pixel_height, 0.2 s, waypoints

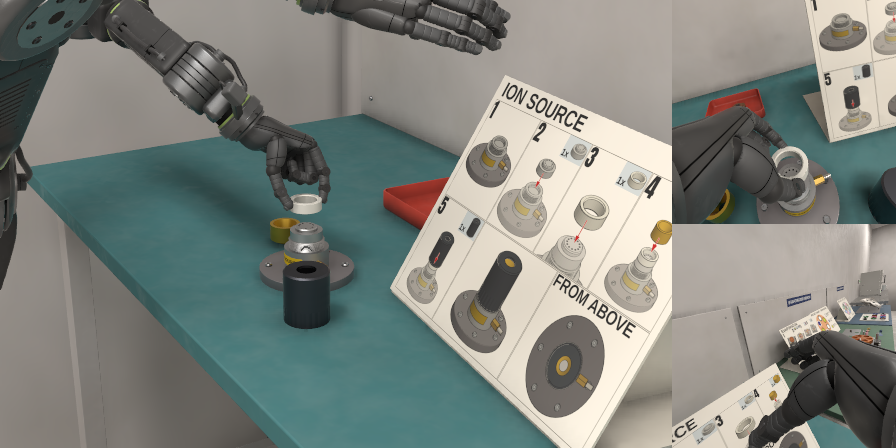R 107 188 967, 67 58 45, 68 -24 -70, 81, tips 13 -10 103, 18 89 104, 3 90 105, -11 90 102, -24 88 86. L -39 469 1286, 26 86 -45, -86 -1 -51, 23, tips 11 -15 104, 12 -63 105, 5 -38 53, -9 -35 47, -18 -35 43. Base. Camera 575, 0 37 93, 100 0 0

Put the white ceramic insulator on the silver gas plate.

R454024388500500500500 L305208090500500499485t501484497i502515497m500500500r500500500l500500500 B500500500
